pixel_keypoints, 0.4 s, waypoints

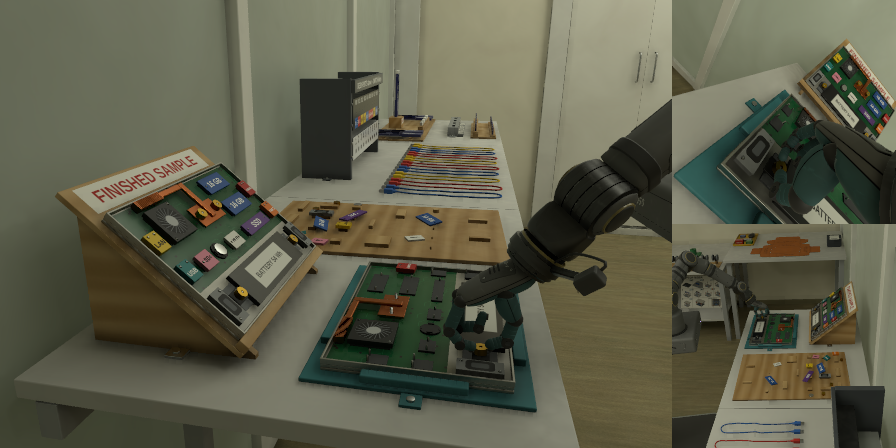R 167 148 657, 1 95 30, -97 -6 23, 4, tips 11 26 91, 18 48 92, 6 38 59. Base. Camera 1124, -1 -95 -30

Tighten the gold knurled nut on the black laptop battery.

R648546500653691499628686501t505499499i496503499m500500499 B500500500
